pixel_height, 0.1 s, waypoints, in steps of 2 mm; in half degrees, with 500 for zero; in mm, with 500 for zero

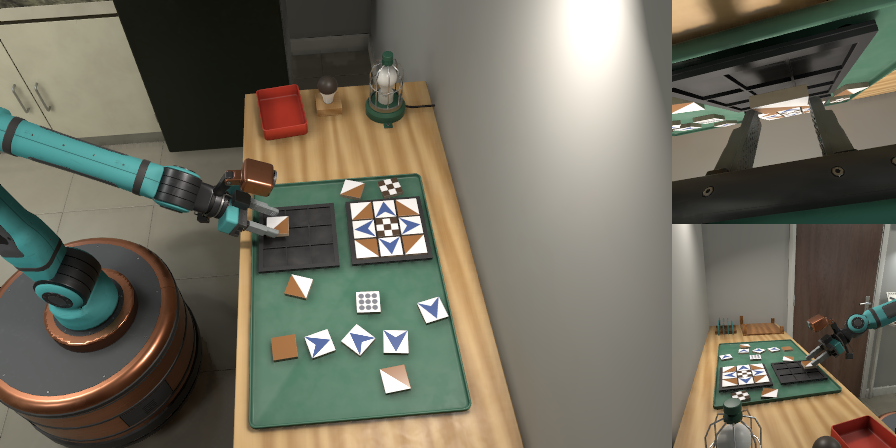R -177 1015 782, 81 59 5, -6 0 100, 49. Camera 1935, -3 80 61, 100 3 0

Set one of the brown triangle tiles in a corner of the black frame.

R268208456501500500494
